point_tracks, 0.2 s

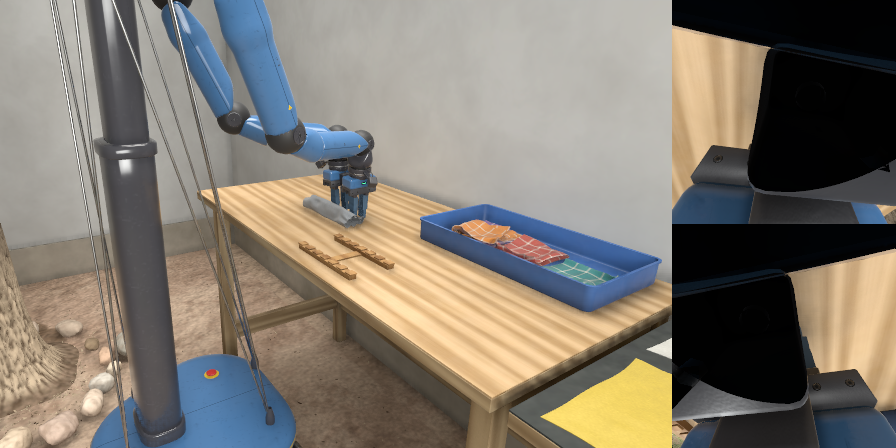R 67 -31 1522, -3 92 40, 84 -19 51, 23. L 15 -57 1597, 5 96 29, -84 20 -50, 23. Base. Camera 478, 1 -95 -32
0: (358.4, 175.8, 1.475)
1: (350.8, 214.2, 1.511)
2: (362.2, 211.6, 1.533)
10: (337.9, 168.8, 1.562)
11: (334.0, 206.5, 1.586)
12: (345.1, 204.1, 1.608)
base: (0.000, 0.000, 0.000)

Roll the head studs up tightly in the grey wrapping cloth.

0: (360.3, 176.0, 1.479)
1: (352.7, 214.2, 1.515)
2: (364.0, 211.7, 1.537)
10: (339.5, 169.2, 1.567)
11: (335.7, 206.8, 1.591)
12: (346.7, 204.4, 1.613)
